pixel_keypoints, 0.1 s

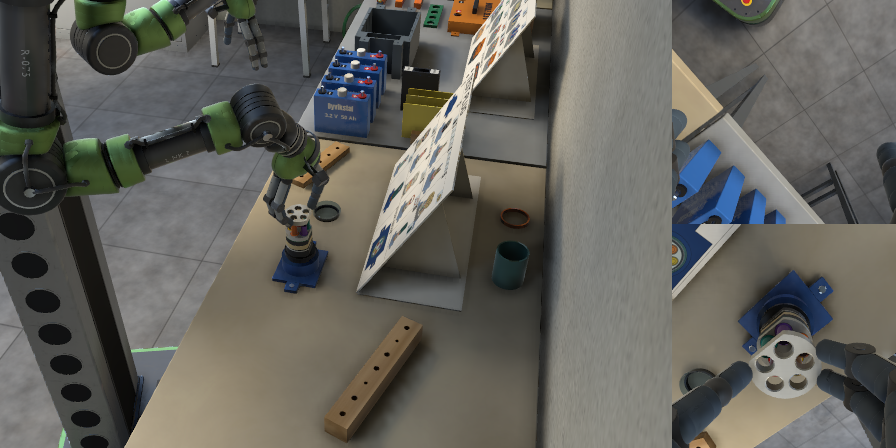R -67 -26 1311, 0 76 64, -76 42 -50, 43, tips 0 -31 145, 12 30 147, -12 30 146. L -214 -400 1684, 0 77 63, -58 -52 63, 126, tips 0 75 145, 12 -74 147, -12 -74 147. Base. Camera 1802, 0 -77 -64

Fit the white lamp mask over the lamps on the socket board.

R460408510473480506452497512t500507499i500493499m500493499 L402165500 B500500500
